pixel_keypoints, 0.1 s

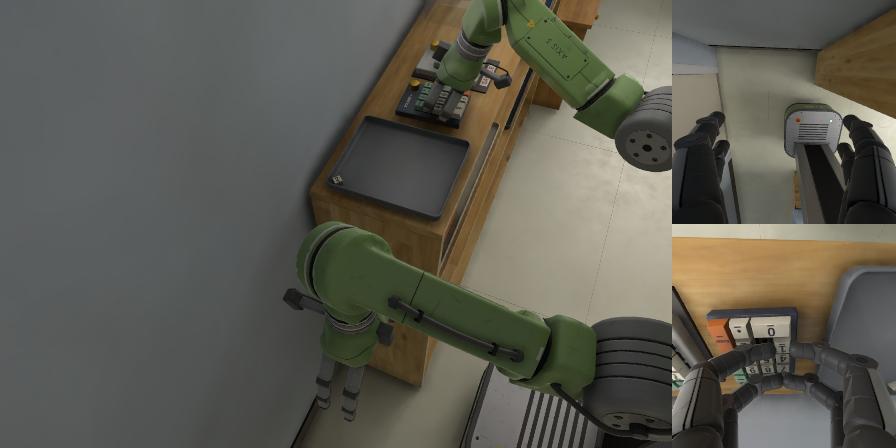R 198 -230 1005, -21 46 86, -40 76 -51, 12, tips 18 -15 131, 18 13 131, -18 6 130, -18 -8 131. L 32 183 707, 10 56 82, 43 -77 48, 126, tips 18 74 147, 18 -74 147, -18 -74 147, -18 74 147. Base. Camera 749, -9 -56 -82

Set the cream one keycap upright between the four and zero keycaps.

R625257501603315502597334499t500498500i500502500m500502500r500498500 L517643500 B500500500
